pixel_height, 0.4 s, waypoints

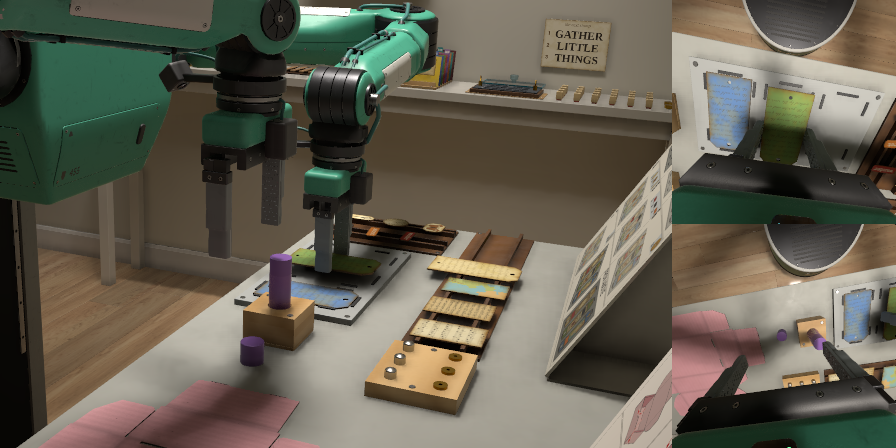R -78 255 819, 0 100 0, 33 0 94, 110. L 12 363 1062, 0 100 0, 34 0 94, 59. Base. Camera 393, 1 29 96, 100 -5 0

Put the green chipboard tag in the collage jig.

R247227138500500500500 L330258024499501500492 B500500500
